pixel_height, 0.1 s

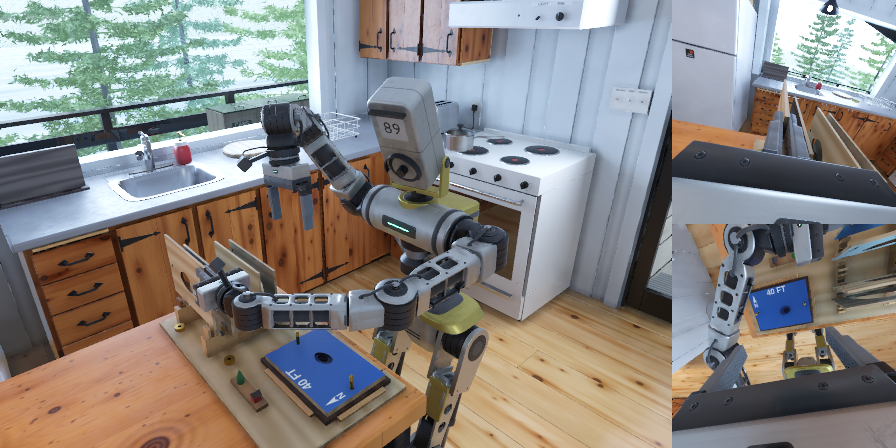R -107 410 923, 6 99 -12, -63 14 77, 110. L -320 546 942, -63 1 78, 78 0 63, 6. Base. Camera 802, -1 42 91, 100 3 0

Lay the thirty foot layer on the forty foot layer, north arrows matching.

R291217392 L203271257501500500494 B500500500
